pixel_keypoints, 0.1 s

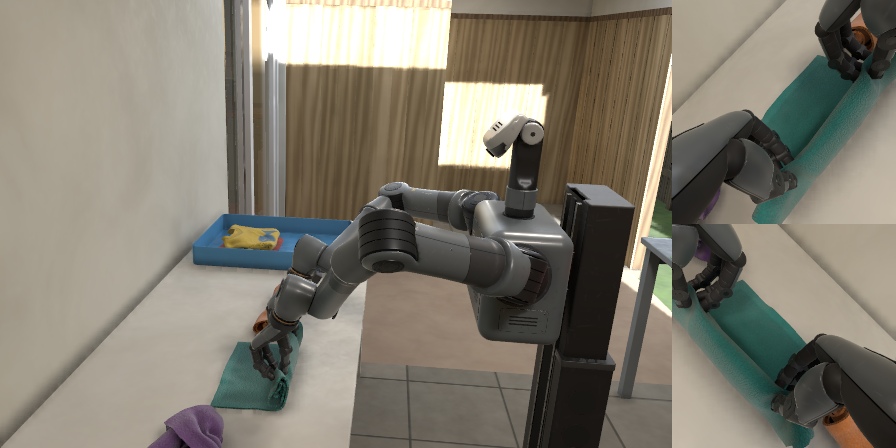R -121 282 1518, 22 94 26, -96 26 -11, 4, tips 17 37 123, 24 57 124, 6 58 124, -13 52 121. L -132 335 1356, 23 94 27, 91 -11 -40, 5, tips 17 -36 124, 24 -57 125, 6 -58 124, -13 -53 121. Base. Camera 1605, 3 -95 -30

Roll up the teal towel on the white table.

R431600503451659502445662502t502519493i499490497m500494498r500500500 L418647503440713503434715501t502479492i499511496m500507498r500501499 B500500500
